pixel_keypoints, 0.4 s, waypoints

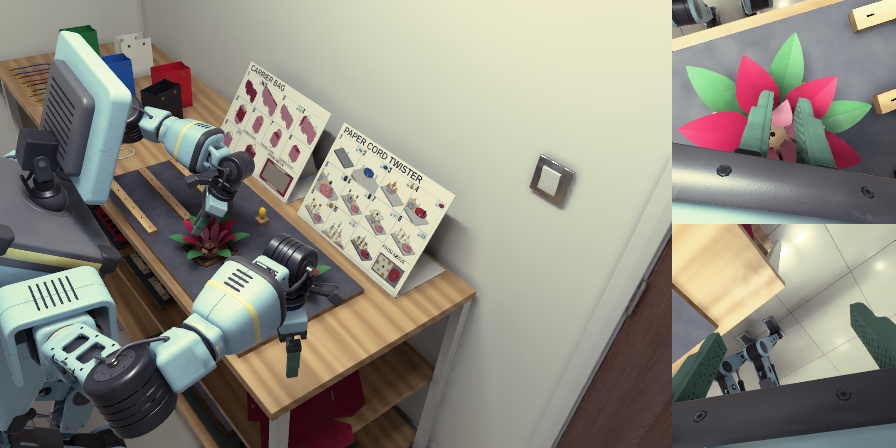R -92 223 1104, -8 79 61, 25 61 -75, 110. L -356 9 1540, -56 70 44, -15 -61 78, 20. Base. Camera 1062, 9 -79 -61

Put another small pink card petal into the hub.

R452610500 L382457502361501500360513504
